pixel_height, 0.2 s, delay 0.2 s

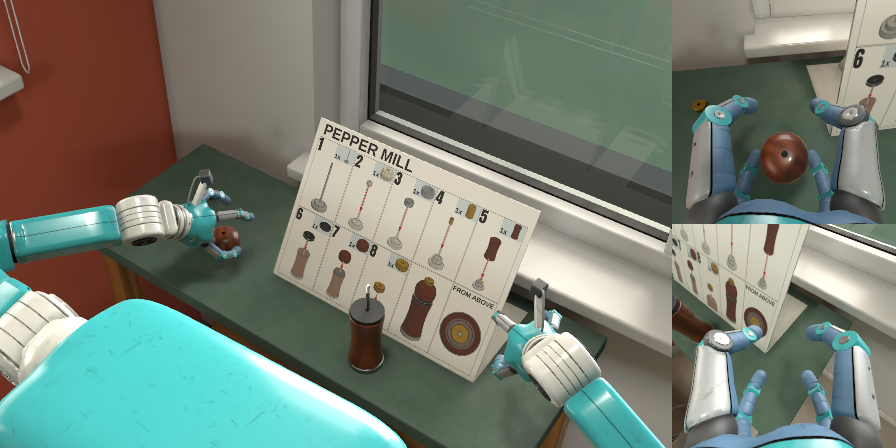R 270 959 827, -2 64 77, 72 54 -43, 66, tips 0 -40 123, 40 0 123, 0 39 123, -39 0 123. L -191 1034 1165, 57 57 59, 79 -58 -21, 77, tips 0 45 123, 44 0 123, 0 -46 123, -47 0 123. Camera 1121, 0 66 75, 100 0 0

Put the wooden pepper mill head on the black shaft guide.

R520340162500500500501t500500500i500500500m500500500r500500500 L263219143500509501485t500500500i501500501m500506500r507500500
